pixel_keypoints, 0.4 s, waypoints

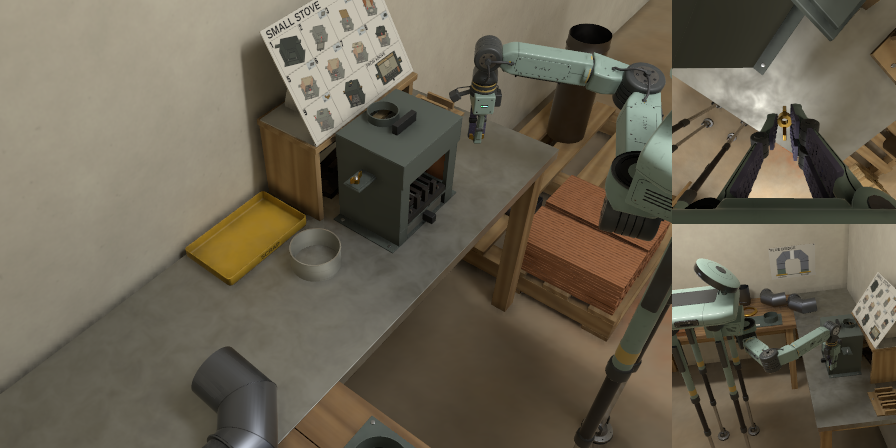R 383 -243 1783, 4 71 70, 4 -70 71, 15. Base. Camera 1266, -4 -71 -71

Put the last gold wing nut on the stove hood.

R632274487631335490625327485 B500500500
